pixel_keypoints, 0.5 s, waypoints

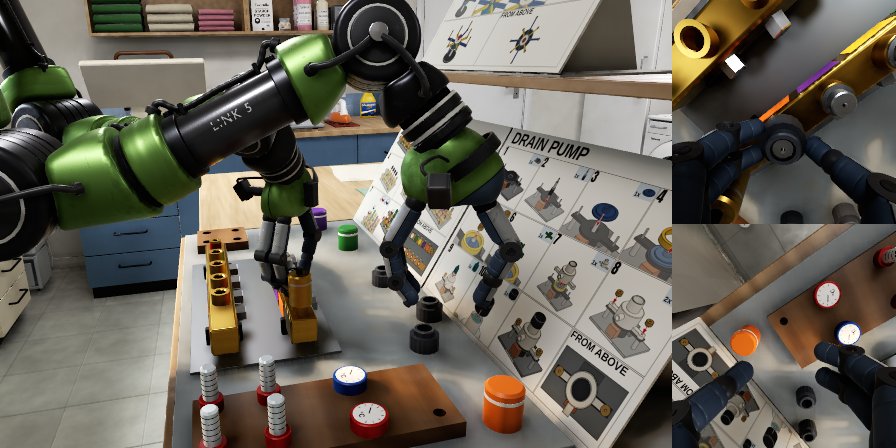R 106 62 515, 2 95 30, -97 -5 23, 50, tips 0 -34 145, 12 33 147, -12 33 146. L -59 69 744, 3 96 29, 51 -27 82, 31, tips 0 25 145, 12 -24 147, -12 -23 147. Base. Camera 377, -2 -95 -30

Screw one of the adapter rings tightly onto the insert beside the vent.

R613410501648597499569589501t500500500i500500500m500500500 L452448498468573469445572529t500483494i500514495m500514495 B500500500
